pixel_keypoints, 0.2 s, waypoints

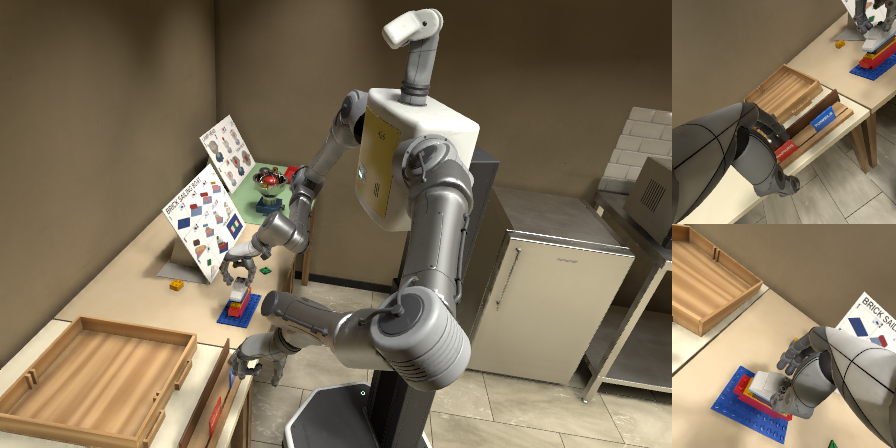R -299 175 1339, -12 87 48, -98 -19 9, 38, tips 14 22 134, 25 76 136, 7 77 135, -11 46 62. L -173 340 984, -11 87 48, 97 20 -14, 58, tips 12 -14 134, 25 -87 136, 6 -88 135, -11 -44 71. Base. Camera 951, 11 -87 -48

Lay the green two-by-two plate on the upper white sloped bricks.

R403522490414576490390569491t498491500i500511500m500511500r500499506 L424664500439730501407717500t500500500i500500500m500500501r500500499 B500500500
